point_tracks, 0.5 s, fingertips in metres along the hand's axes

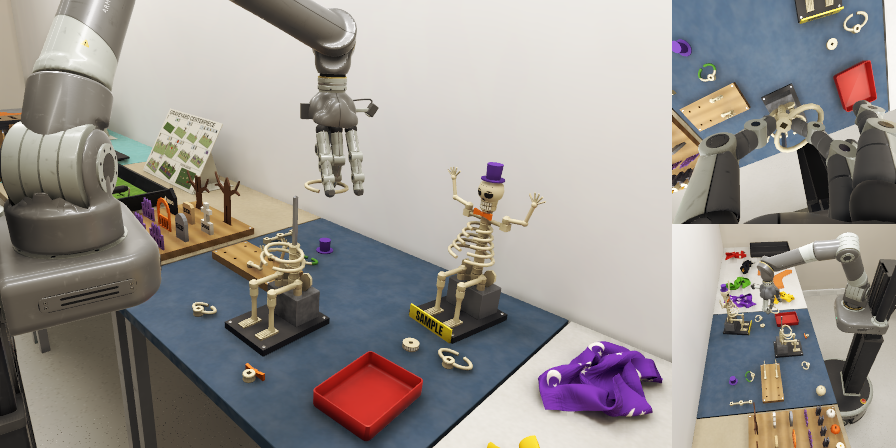R -13 -104 1066, -3 94 33, 30 32 -90, 18, tips 0 -22 175, 30 98 175, 0 19 177, -30 101 174. Base. Camera 636, 5 -93 -37
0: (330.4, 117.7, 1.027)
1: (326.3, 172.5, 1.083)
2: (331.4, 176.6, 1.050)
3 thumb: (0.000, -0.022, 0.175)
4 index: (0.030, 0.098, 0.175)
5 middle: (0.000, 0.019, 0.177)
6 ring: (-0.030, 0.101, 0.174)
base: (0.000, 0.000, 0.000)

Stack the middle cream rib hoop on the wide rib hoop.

0: (301.4, 110.1, 0.995)
1: (300.7, 168.0, 1.044)
2: (297.7, 170.2, 1.023)
3 thumb: (0.000, -0.008, 0.170)
5 middle: (0.000, -0.003, 0.169)
6 ring: (-0.030, 0.107, 0.170)
